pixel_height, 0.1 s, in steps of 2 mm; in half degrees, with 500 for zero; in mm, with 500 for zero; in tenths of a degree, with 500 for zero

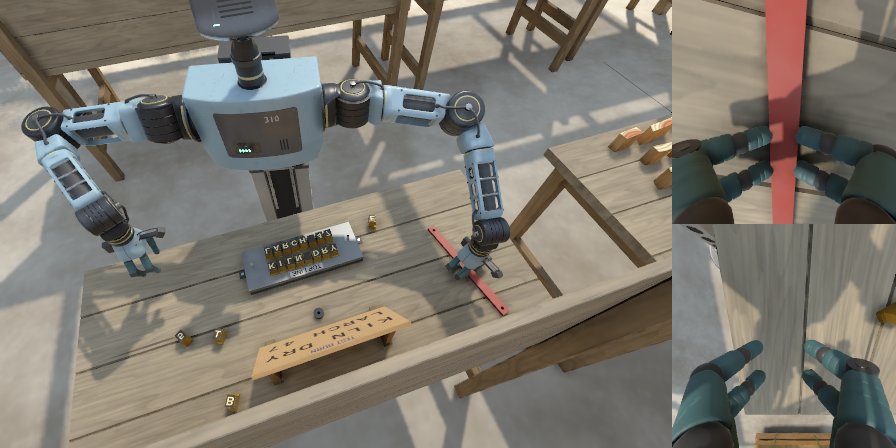R -520 810 411, 0 100 0, 32 1 -95, 42, tips 19 -29 131, 19 29 131, -19 29 131, -19 -29 131. L 380 939 444, 0 100 0, -86 0 -50, 18, tips 19 17 107, 19 -17 107, -19 -17 107, -19 17 107. Base. Camera 1791, -1 84 55, 100 1 0

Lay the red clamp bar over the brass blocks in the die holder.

R148261490t500500500i500501500m500500500r500500500 L461266425500500500485t500493496i500512492m500512492r500488492 B500500500
